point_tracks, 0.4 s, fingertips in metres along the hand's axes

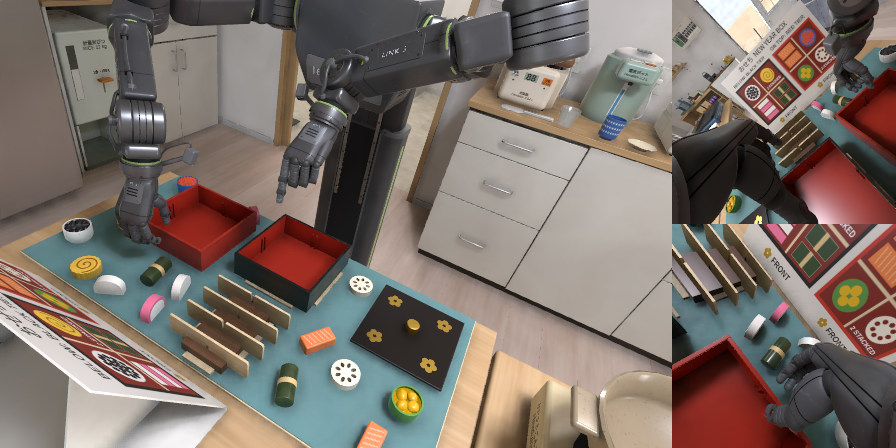R -328 10 726, 1 51 86, -30 82 -48, 26, tips 13 20 104, 17 59 105, 3 58 105, -11 59 102, -23 61 92. L -70 -65 683, -17 79 59, 48 -46 75, 60, tips 13 11 103, 13 -88 104, 5 -37 62, -9 -34 56, -18 -33 51. Base. Camera 1281, 17 -79 -59
0: (129.2, 191.0, 0.622)
1: (165.3, 218.0, 0.737)
2: (152.4, 238.6, 0.715)
3 thumb: (0.013, 0.020, 0.104)
4 index: (0.017, 0.059, 0.105)
5 middle: (0.003, 0.058, 0.105)
6 ring: (-0.011, 0.059, 0.102)
7 little: (-0.023, 0.061, 0.092)
10: (303.4, 120.9, 0.612)
11: (307.4, 177.2, 0.713)
12: (281.9, 194.9, 0.652)
13 thumb: (0.013, 0.011, 0.103)
14 index: (0.013, -0.088, 0.104)
15 middle: (0.005, -0.037, 0.062)
16 ring: (-0.009, -0.034, 0.056)
17 little: (-0.018, -0.033, 0.051)
base: (0.000, 0.000, 0.000)

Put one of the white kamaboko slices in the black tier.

0: (91.4, 163.3, 0.541)
1: (118.3, 216.1, 0.639)
2: (105.0, 235.8, 0.605)
3 thumb: (0.013, 0.020, 0.105)
4 index: (0.017, 0.060, 0.105)
7 little: (-0.023, 0.060, 0.092)
10: (303.2, 120.9, 0.612)
11: (307.2, 177.3, 0.713)
12: (281.8, 194.9, 0.653)
13 thumb: (0.013, 0.010, 0.103)
14 index: (0.013, -0.089, 0.104)
17 little: (-0.018, -0.033, 0.050)
